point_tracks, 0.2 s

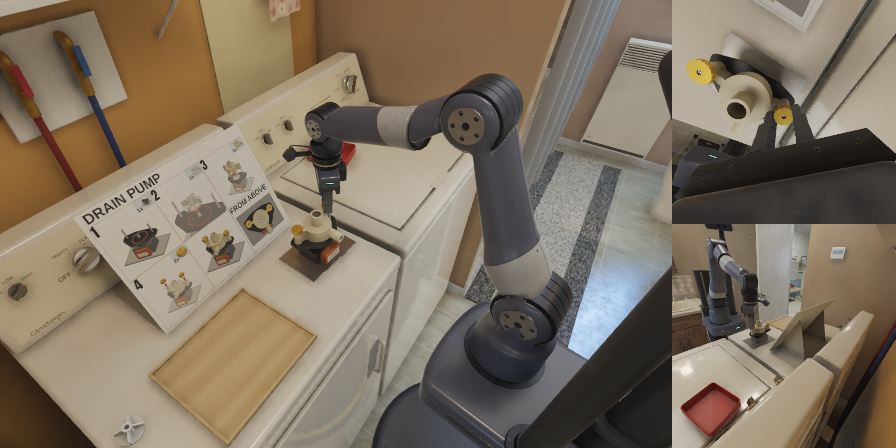R -22 -50 980, 0 72 69, -15 -68 72, 25. Camera 757, 0 -73 -69
0: (325.4, 162.6, 0.897)
1: (327.3, 208.7, 0.964)
2: (324.9, 197.0, 0.996)

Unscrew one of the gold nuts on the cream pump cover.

0: (325.4, 162.8, 0.898)
1: (331.0, 207.4, 0.968)
2: (321.3, 198.9, 0.992)
